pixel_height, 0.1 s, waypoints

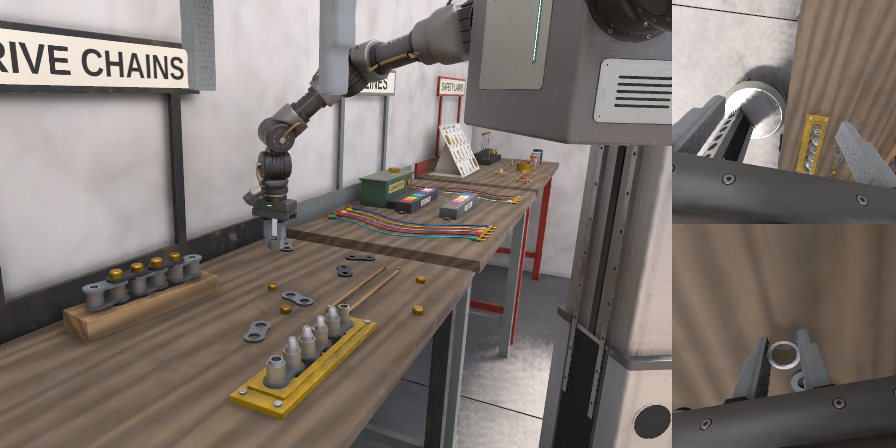R -151 399 1319, 0 100 0, -89 0 46, 26. L -52 -8 377, 1 100 0, -83 0 56, 110. Base. Camera 440, 1 25 97, 100 -3 0

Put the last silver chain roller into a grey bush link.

R276242048500498499474 L261074448500501501500 B501500501
